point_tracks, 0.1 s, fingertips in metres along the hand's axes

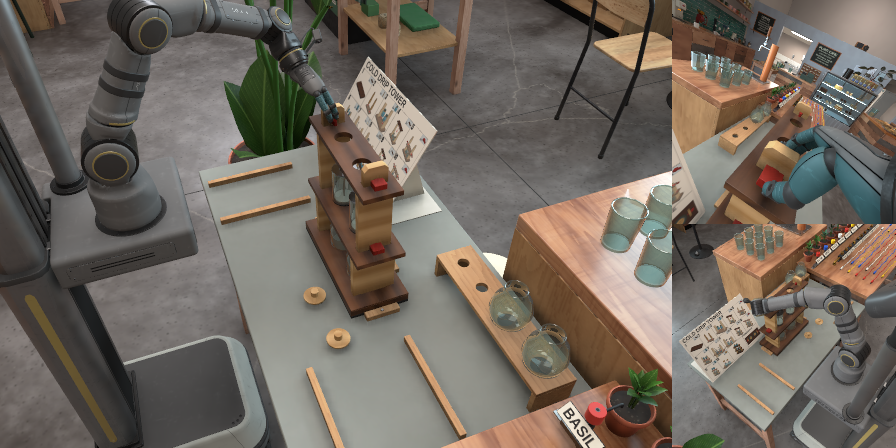R -16 -246 1255, 39 67 63, 33 54 -78, 32, tips 14 19 104, 20 63 105, 5 64 104. Base. Camera 1011, -3 -74 -67
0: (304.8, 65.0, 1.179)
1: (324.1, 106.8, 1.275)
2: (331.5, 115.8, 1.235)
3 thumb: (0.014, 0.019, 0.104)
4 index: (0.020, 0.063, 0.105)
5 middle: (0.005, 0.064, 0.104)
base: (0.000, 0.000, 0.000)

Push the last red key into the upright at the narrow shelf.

0: (304.9, 64.7, 1.179)
1: (325.5, 108.2, 1.268)
2: (330.8, 114.5, 1.238)
3 thumb: (0.018, 0.057, 0.086)
4 index: (0.017, 0.035, 0.095)
5 middle: (0.004, 0.050, 0.100)
